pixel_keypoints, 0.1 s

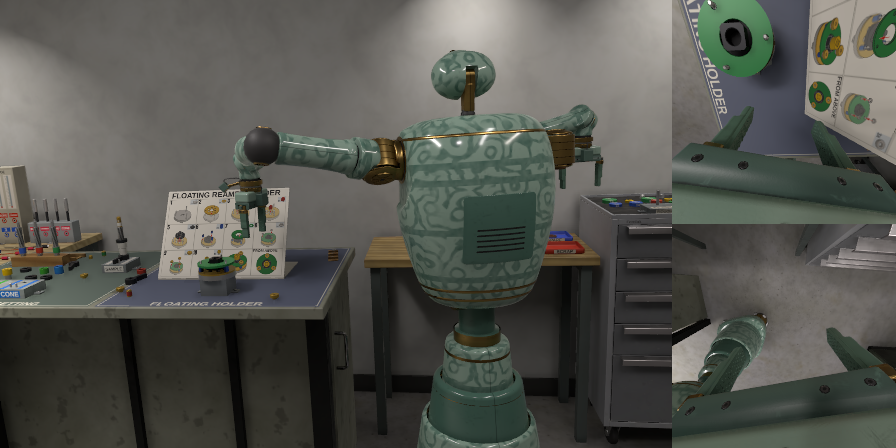R 798 -132 1868, 6 98 20, 99 -8 11, 110. L -243 20 1702, 5 98 20, 41 -20 89, 79. Base. Camera 511, -6 -98 -20

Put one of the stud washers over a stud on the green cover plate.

R742384500 L430440514443494509424503519 B500500500
